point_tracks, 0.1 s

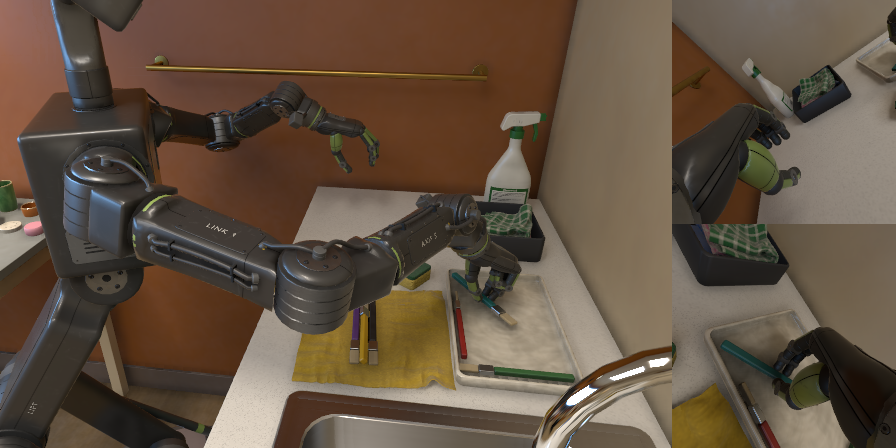R 272 130 926, 1 88 47, 91 -20 36, 8, tips 16 37 123, 24 60 125, 7 60 124, -10 42 56, -22 42 51. L 56 -141 1179, 34 83 43, -94 30 17, 41, tips 15 -19 124, 21 -75 125, 4 -75 125, -13 -76 122, -28 -77 109. Base. Camera 1483, 0 -89 -46
0: (491.6, 237.0, 0.870)
1: (476.4, 295.5, 0.921)
2: (488.7, 291.7, 0.931)
3: (0.016, 0.037, 0.123)
4: (0.024, 0.060, 0.125)
5: (0.007, 0.060, 0.124)
6: (-0.010, 0.042, 0.056)
7: (-0.022, 0.042, 0.051)
10: (341.4, 115.9, 1.126)
11: (346.5, 167.3, 1.184)
12: (371.0, 159.0, 1.173)
13: (0.015, -0.019, 0.124)
14: (0.021, -0.075, 0.125)
15: (0.004, -0.075, 0.125)
16: (-0.013, -0.076, 0.122)
17: (-0.028, -0.077, 0.109)
base: (0.000, 0.000, 0.000)

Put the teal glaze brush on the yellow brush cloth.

0: (492.1, 236.0, 0.868)
1: (478.6, 294.1, 0.921)
2: (487.3, 291.3, 0.928)
3: (0.016, 0.042, 0.121)
4: (0.023, 0.057, 0.124)
5: (0.006, 0.058, 0.123)
7: (-0.021, 0.041, 0.052)
10: (341.3, 115.9, 1.127)
11: (346.5, 167.3, 1.184)
12: (371.1, 159.0, 1.174)
